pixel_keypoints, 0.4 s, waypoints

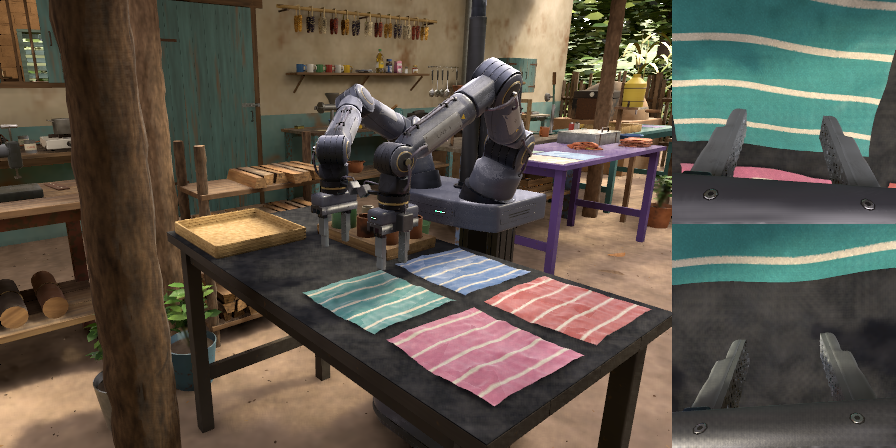R -2 37 1239, 2 97 26, -79 18 -59, 54. L 124 80 1084, 1 96 27, 78 -18 59, 56. Base. Camera 480, -1 -96 -27

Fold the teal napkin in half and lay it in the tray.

R510462463524529462500539461 L576489449587565452561577450 B500500500
